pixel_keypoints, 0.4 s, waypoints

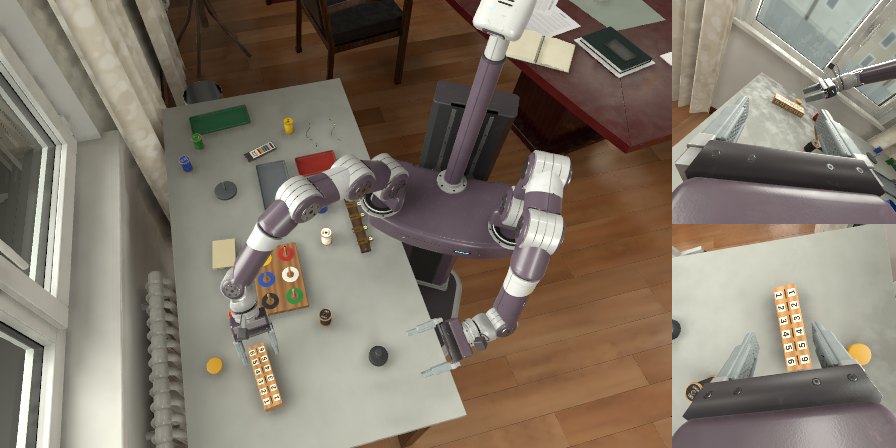R -203 346 1258, 21 89 41, -94 29 -16, 75. L 205 320 1167, -94 34 -7, -35 -93 15, 94. Base. Camera 1373, 0 -53 -85

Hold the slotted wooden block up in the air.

R413665518443708516410727514 L625665500573658500590724500 B501500500
